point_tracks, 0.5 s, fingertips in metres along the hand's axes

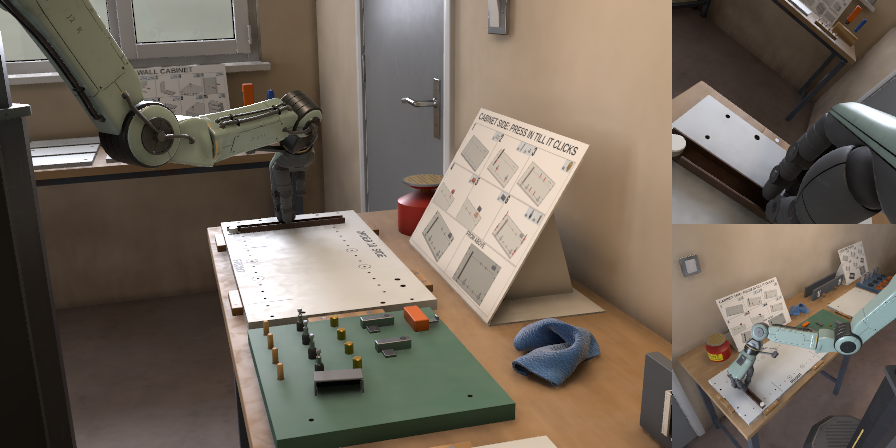R -105 -22 1602, 4 95 31, -21 -29 93, 0, tips 20 47 149, 31 60 150, 8 59 150, -13 49 75. Base. Camera 457, -4 -96 -28
0: (281.9, 157.1, 1.565)
1: (286.0, 213.8, 1.592)
2: (284.7, 211.2, 1.611)
3 thumb: (0.020, 0.047, 0.149)
4 index: (0.031, 0.060, 0.150)
5 middle: (0.008, 0.059, 0.150)
6 ring: (-0.013, 0.049, 0.075)
base: (0.000, 0.000, 0.000)

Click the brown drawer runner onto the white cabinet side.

0: (281.8, 145.9, 1.559)
1: (286.2, 203.8, 1.580)
2: (284.2, 200.5, 1.607)
3 thumb: (0.020, 0.041, 0.149)
4 index: (0.031, 0.069, 0.150)
5 middle: (0.008, 0.072, 0.150)
6 ring: (-0.013, 0.048, 0.079)
